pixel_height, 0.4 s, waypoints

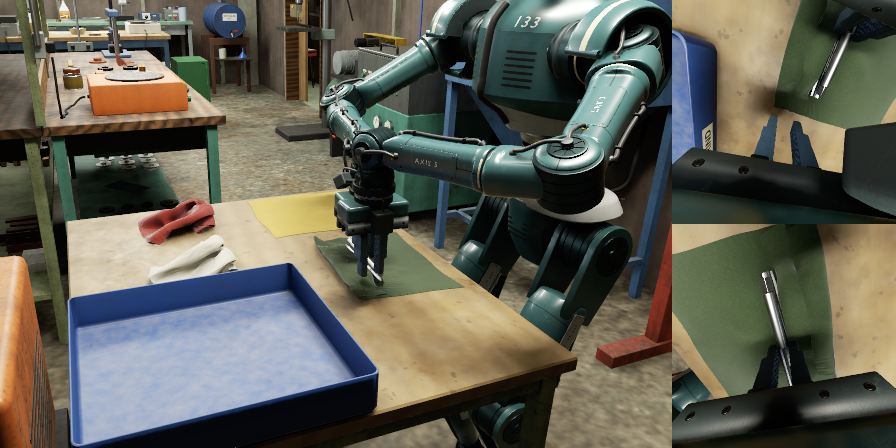R 63 488 1081, 0 100 1, -95 1 -31, 15. L 66 453 940, 0 100 0, 92 0 39, 20. Base. Camera 518, 1 37 93, 100 -2 0

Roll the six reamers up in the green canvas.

R363248036500500500485 B500500500
